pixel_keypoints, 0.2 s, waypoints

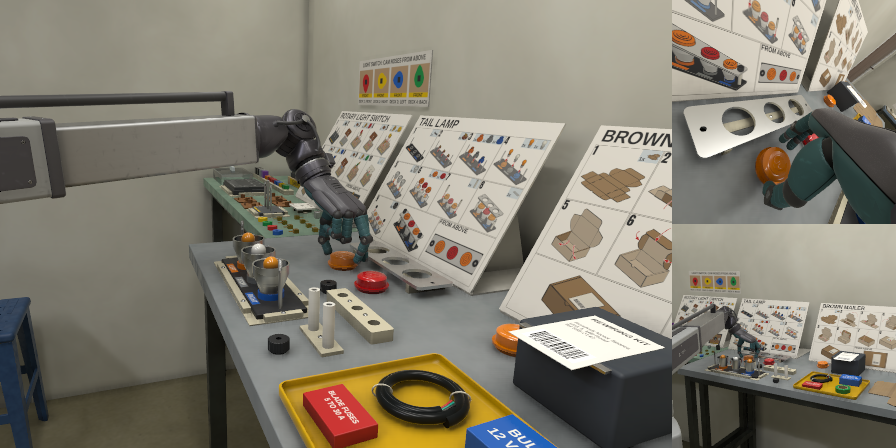R 15 49 897, -3 97 23, 79 16 -58, 57, tips 15 12 122, 23 85 123, 6 82 123, -9 31 78, -19 32 70. Base. Camera 282, 3 -97 -23

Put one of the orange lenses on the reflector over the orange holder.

R509443501492537499524548503t500502500i500496500m500495500r500499499l500500500 B499500500
